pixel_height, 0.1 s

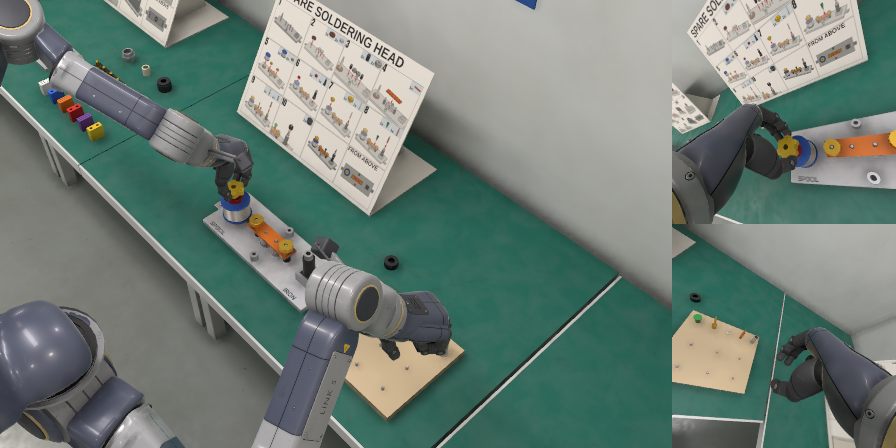R 97 906 587, 0 100 0, 88 0 48, 29, tips 15 24 125, 24 69 125, 6 69 125, -10 40 66, -21 39 59. L -192 1006 997, -1 100 0, -43 -1 -90, 29, tips 15 -24 124, 24 -68 126, 5 -68 126, -10 -43 56, -22 -42 51. Base. Camera 1097, 0 74 67, 100 0 0

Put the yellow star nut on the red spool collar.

R408344191500500500501t500500500i500500500m500500500r500501499l500500500 L234187090499549499485t501483496i499510498m500509497r500501500l500500500 B500500500
